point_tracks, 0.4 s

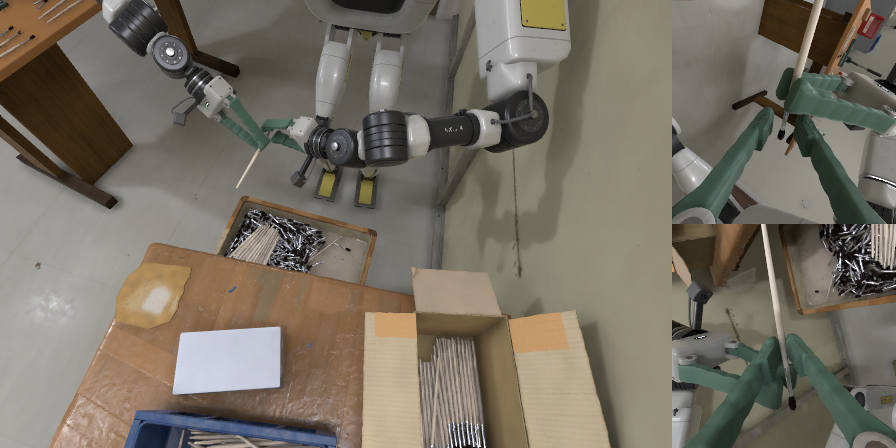R -177 -191 821, 68 65 33, -55 15 82, 6. L -150 -221 830, -72 -30 63, -46 -47 -75, 24. Camera 739, 2 -46 -89
0: (220.4, 103.8, 0.781)
1: (262.4, 140.8, 0.811)
2: (258.4, 144.5, 0.832)
10: (305.8, 138.2, 0.754)
11: (267.0, 124.4, 0.813)
12: (277.9, 136.8, 0.846)

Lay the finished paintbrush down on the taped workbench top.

0: (220.5, 103.8, 0.781)
1: (262.1, 141.2, 0.813)
2: (259.0, 144.1, 0.829)
10: (308.1, 138.4, 0.749)
11: (268.9, 124.5, 0.808)
12: (279.8, 137.0, 0.841)
